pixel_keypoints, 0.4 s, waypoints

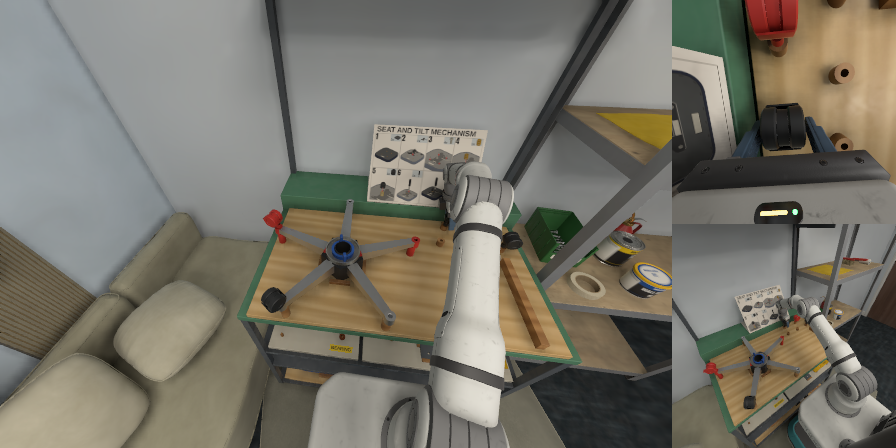R 451 -11 976, 22 71 66, -12 70 -71, 59. Base. Camera 737, 0 -71 -70

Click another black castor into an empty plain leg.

R615459500611490486613499515 B500500500
